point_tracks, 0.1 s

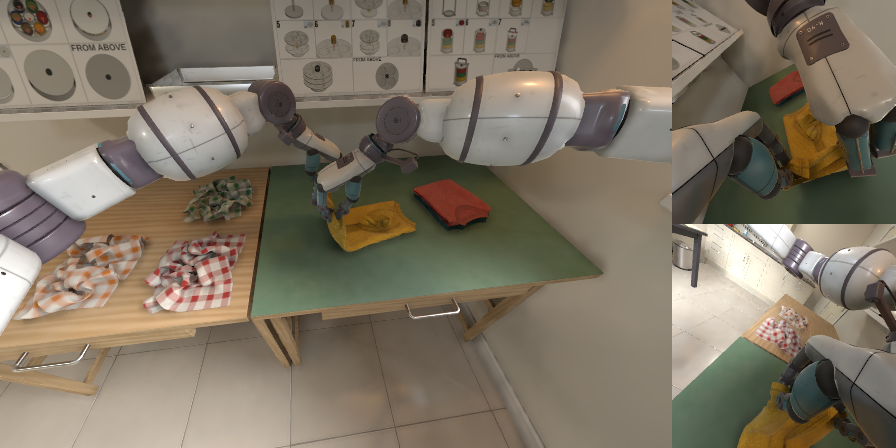R -2 -26 569, -6 71 70, -99 2 -11, 0, tips 22 51 151, 30 71 154, 6 69 153. L -39 -114 656, -7 72 69, -91 24 -34, 2, tips 23 -49 152, 29 -71 154, 6 -70 153. Base. Head -9 46. Camera 1322, 0 -70 -72
0: (337.7, 171.9, 0.485)
1: (338.3, 212.9, 0.570)
2: (330.5, 213.0, 0.568)
3: (0.022, 0.051, 0.151)
4: (0.030, 0.071, 0.154)
5: (0.006, 0.069, 0.153)
10: (322.9, 144.7, 0.573)
11: (318.3, 184.9, 0.652)
12: (325.1, 183.5, 0.659)
13: (0.023, -0.049, 0.152)
14: (0.029, -0.071, 0.154)
15: (0.006, -0.070, 0.153)
base: (0.000, 0.000, 0.000)
head: (-0.150, 0.799)

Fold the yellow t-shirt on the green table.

0: (355.3, 164.8, 0.487)
1: (351.3, 207.0, 0.571)
2: (343.5, 206.8, 0.569)
3: (0.023, 0.060, 0.148)
4: (0.030, 0.064, 0.151)
5: (0.006, 0.067, 0.152)
10: (338.0, 138.9, 0.574)
11: (330.4, 179.7, 0.652)
12: (336.6, 178.7, 0.660)
13: (0.023, -0.060, 0.148)
14: (0.029, -0.064, 0.151)
15: (0.006, -0.068, 0.152)
head: (-0.152, 0.799)
